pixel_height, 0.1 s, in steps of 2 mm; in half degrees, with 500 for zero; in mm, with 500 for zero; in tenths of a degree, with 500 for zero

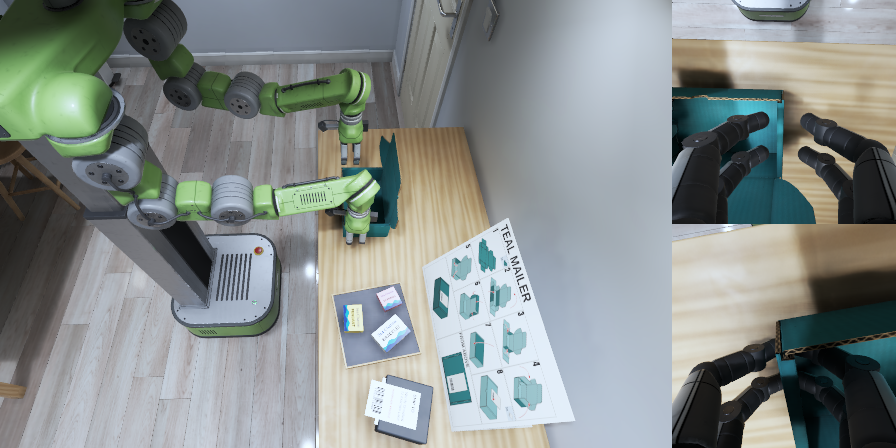R 56 998 555, 0 100 4, 11 -4 99, 4, tips 18 -8 141, 18 12 142, -18 17 143, -18 -3 142. L 36 888 774, 0 100 0, -3 0 100, 28, tips 18 23 146, 18 -22 146, -18 -22 146, -18 22 147. Base. Camera 1867, 0 86 51, 100 1 0

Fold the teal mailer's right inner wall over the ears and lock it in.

R355234434500500500496t500509495i500484492m500477490r500526481 L348154490500500500501t500501500i500500500m500500500r500499500 B500500500
